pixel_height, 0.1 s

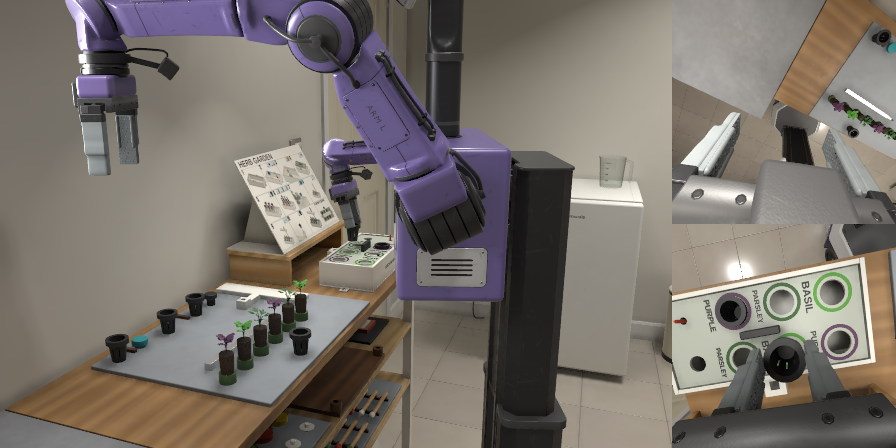R 45 449 1820, 24 96 -12, -38 -2 -92, 44. L -326 129 912, 0 100 0, 7 0 100, 94. Base. Camera 613, 0 24 97, 100 1 0

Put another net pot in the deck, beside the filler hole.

R357222144502500500495 L114160484500500500500 B500500500
